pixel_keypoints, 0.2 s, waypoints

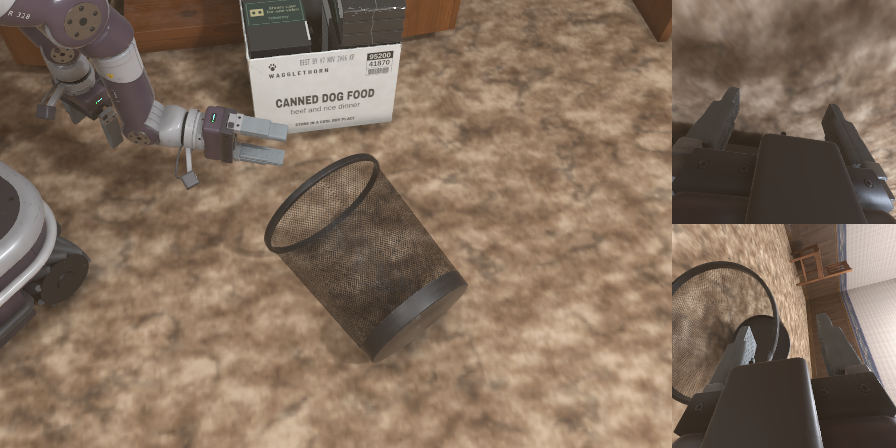R -97 -132 1119, 98 17 8, 14 -41 -90, 70. L -471 -190 1315, -2 54 84, 82 50 -29, 94. Camera 1170, 2 -54 -84

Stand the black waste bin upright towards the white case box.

R377367503446406503450365503 L243290500282375500241336500
